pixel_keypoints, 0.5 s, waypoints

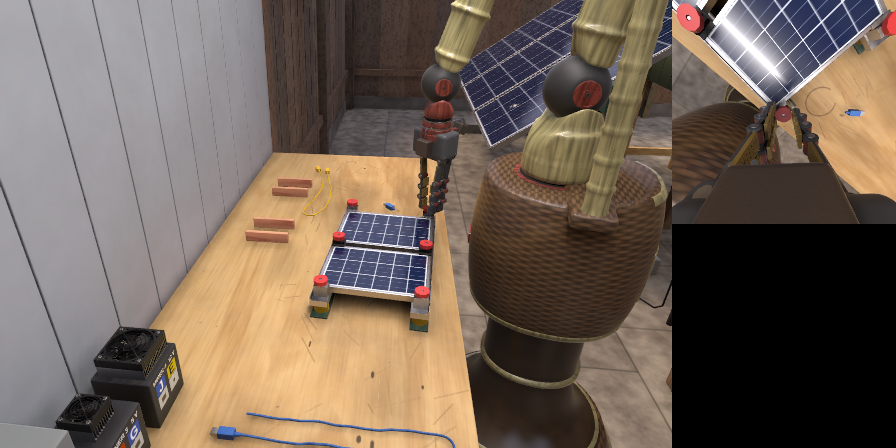R 221 -51 1140, 1 88 48, -63 -37 68, 25. Base. Camera 584, -1 -88 -47

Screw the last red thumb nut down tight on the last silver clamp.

R596395500589471501594463498 B500500500
